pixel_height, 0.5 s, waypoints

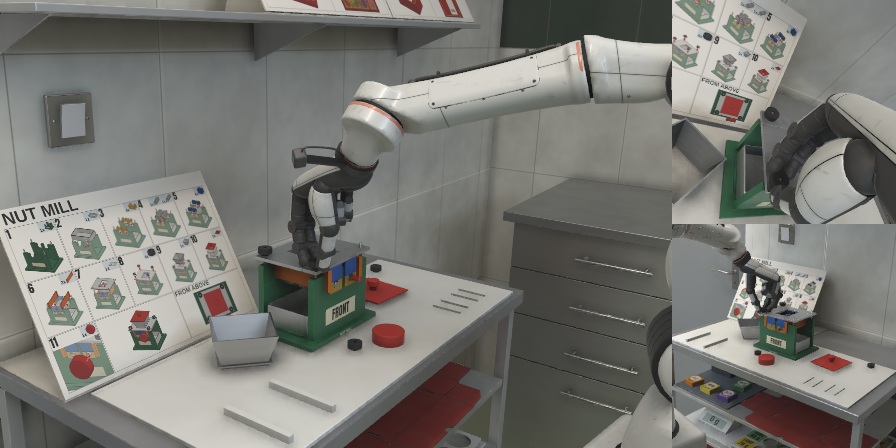R -29 360 1077, -3 100 5, -46 -6 88, 12, tips 15 49 176, 35 80 177, 10 85 178, -14 60 80, -31 59 72. Base. Camera 530, 0 27 96, 100 -2 0

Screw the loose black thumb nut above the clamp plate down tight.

R314257169499521500488t518538484i495483493m498479490r500501499l500500500 B500500500
